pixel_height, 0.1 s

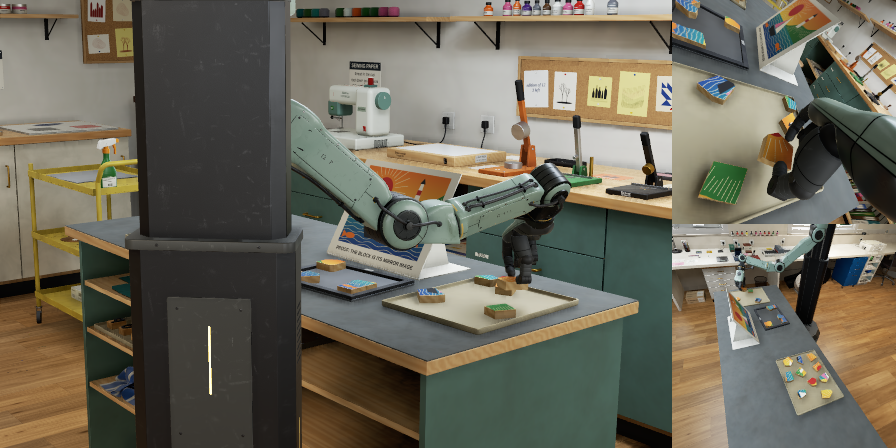R 392 537 2062, 0 100 0, -12 0 99, 24, tips 22 26 130, 23 84 131, 8 54 76, -13 52 68. Base. Camera 599, 0 20 98, 100 0 0

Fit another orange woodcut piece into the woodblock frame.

R494274068500490500485t500507498i501491497m500500500r500499501
